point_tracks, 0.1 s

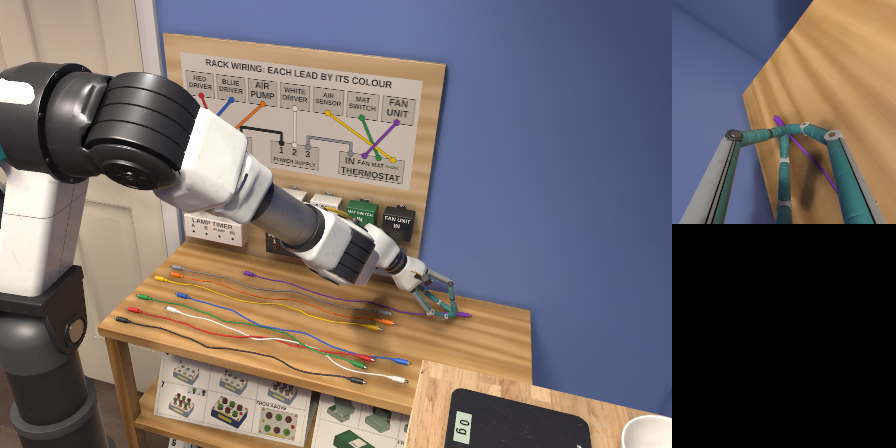R 292 216 1367, 71 59 39, -70 64 32, 0, tips 0 -2 200, 6 4 201, -5 4 201. Base. Camera 1629, 4 -87 -50
0: (420.3, 283.1, 1.321)
1: (454.4, 306.7, 1.364)
2: (448.3, 311.4, 1.371)
3: (0.000, -0.002, 0.200)
4: (0.006, 0.004, 0.201)
5: (-0.005, 0.004, 0.201)
base: (0.000, 0.000, 0.000)

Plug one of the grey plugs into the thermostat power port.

0: (426.9, 287.2, 1.325)
1: (465.2, 307.5, 1.364)
2: (450.2, 318.8, 1.379)
3: (0.000, 0.017, 0.192)
4: (-0.018, -0.010, 0.188)
5: (0.021, -0.012, 0.188)
